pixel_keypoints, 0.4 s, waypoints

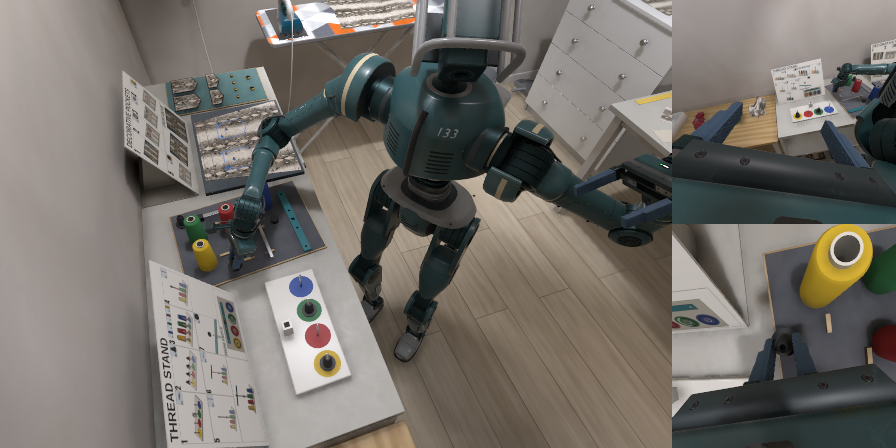R -296 108 1194, -33 70 63, -47 -70 54, 24. L 464 -36 709, -91 40 9, -13 -49 86, 110. Base. Camera 1080, 1 -62 -79

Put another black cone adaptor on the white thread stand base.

R435532407432587413426580400 L833425500 B500500500
